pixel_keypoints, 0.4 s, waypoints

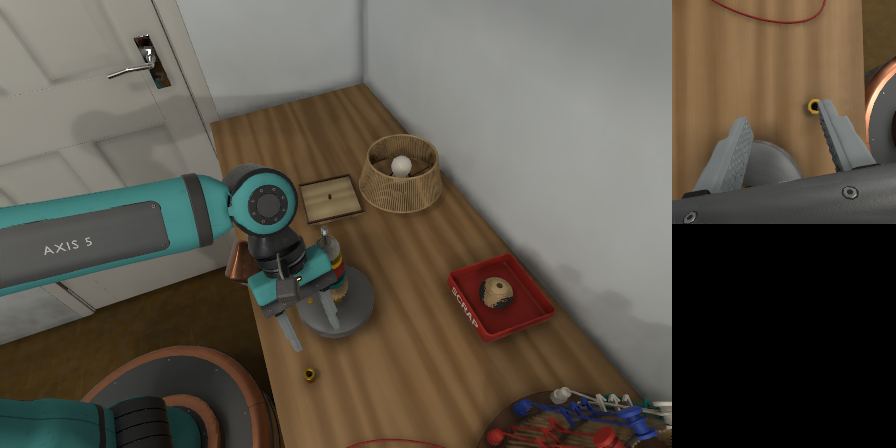R -32 162 536, 30 87 40, -86 43 -28, 55. Camera 1441, -7 -65 -76

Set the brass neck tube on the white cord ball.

R443631592489696583449731586
